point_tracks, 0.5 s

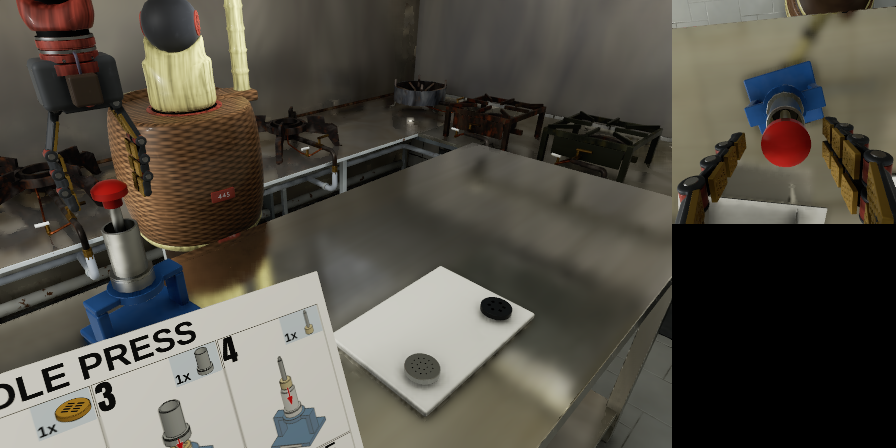R -325 -49 633, 1 87 48, 78 -31 55, 80. Base. Camera 518, -1 -88 -48
0: (82.8, 103.6, 0.575)
1: (67.6, 198.1, 0.605)
2: (142.4, 179.3, 0.660)
base: (0.000, 0.000, 0.000)

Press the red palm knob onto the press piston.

0: (84.0, 100.0, 0.573)
1: (68.7, 194.9, 0.603)
2: (143.6, 176.4, 0.658)
